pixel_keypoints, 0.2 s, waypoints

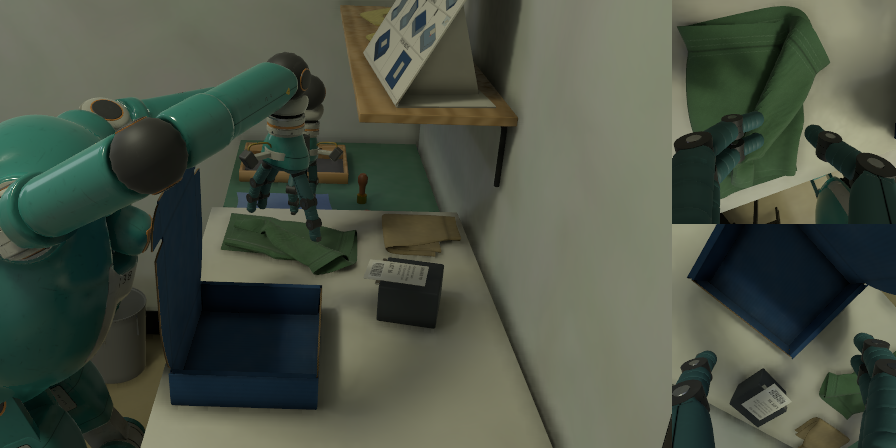R -84 -12 1244, -4 90 43, -69 -34 64, 126, tips 0 -75 146, 12 74 147, -12 74 147. L -78 -43 1593, -9 96 28, -29 25 -92, 39, tips 0 29 146, 12 -27 147, -12 -27 147. Base. Camera 765, 4 -90 -43

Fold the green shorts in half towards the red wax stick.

R449385500 L471400485461488491471479486t500500499i500500499m500499500
